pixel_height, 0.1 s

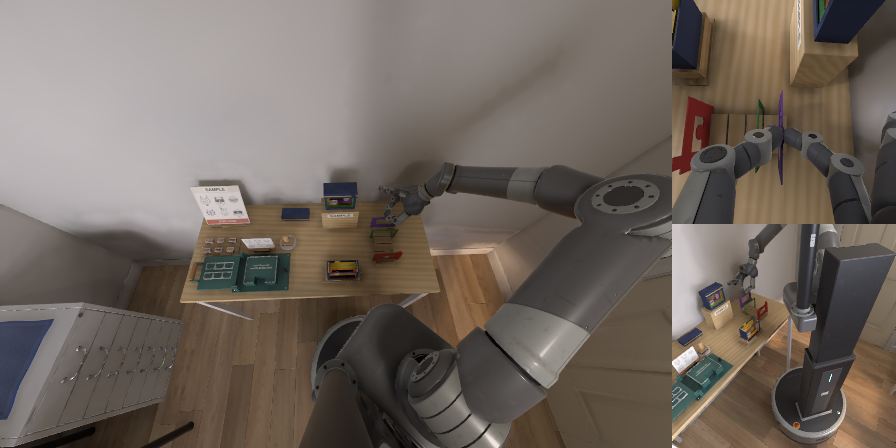R 215 779 477, -50 86 6, 0 -7 100, 0, tips 0 -12 175, 30 115 165, 0 8 177, -30 119 162. Base. Head 40 61. Camera 939, 0 87 48, 100 0 0

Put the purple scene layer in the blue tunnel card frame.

R389208209500500500500t500507497i500496503m500488495r500492506 B500500500
